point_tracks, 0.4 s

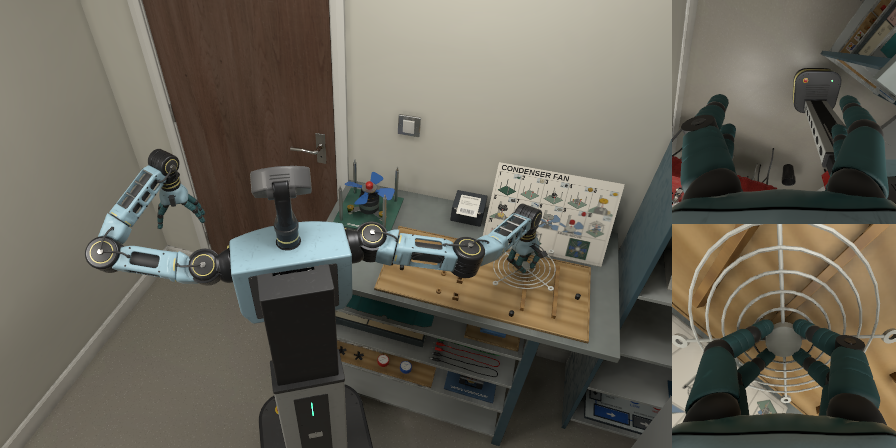R 644 140 1837, 17 75 64, -88 41 -24, 19, tips 19 -18 130, 19 17 130, -19 17 130, -19 -18 130. L -494 -18 1711, 3 73 68, 98 -15 11, 112, tips 19 66 131, 19 -66 131, -19 -66 131, -19 66 131. Base. Camera 1457, -4 -73 -69
0: (525.0, 238.3, 1.760)
1: (527.6, 261.3, 1.842)
2: (518.5, 266.2, 1.832)
3: (0.019, -0.018, 0.130)
4: (0.019, 0.017, 0.130)
5: (-0.019, 0.017, 0.130)
6: (-0.019, -0.018, 0.130)
10: (171.1, 188.3, 1.629)
11: (201.1, 214.5, 1.718)
12: (159.2, 220.4, 1.704)
13: (0.019, 0.066, 0.131)
14: (0.019, -0.066, 0.131)
15: (-0.019, -0.066, 0.131)
16: (-0.019, 0.066, 0.131)
base: (0.000, 0.000, 0.000)

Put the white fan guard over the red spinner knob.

0: (525.3, 236.6, 1.754)
1: (526.1, 260.7, 1.834)
2: (520.6, 263.7, 1.829)
3: (0.019, -0.014, 0.129)
4: (0.019, 0.009, 0.127)
5: (-0.019, 0.008, 0.127)
6: (-0.019, -0.008, 0.127)
10: (171.0, 188.4, 1.629)
11: (201.0, 214.5, 1.718)
12: (159.1, 220.5, 1.704)
